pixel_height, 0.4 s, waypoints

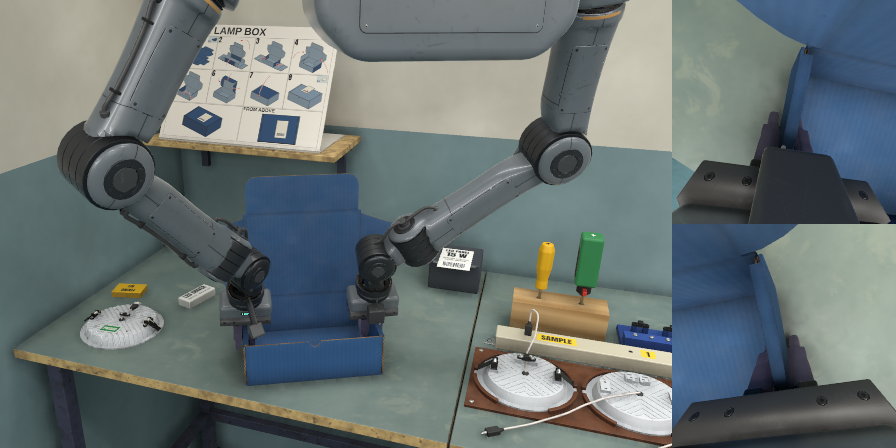R 75 664 1096, -1 95 30, 99 -3 15, 15. L -175 658 1061, -9 94 33, 98 3 17, 16. Base. Camera 687, 0 36 93, 100 -1 0

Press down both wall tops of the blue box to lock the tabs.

R370338010505501499497 L245346013500499502495 B500500500
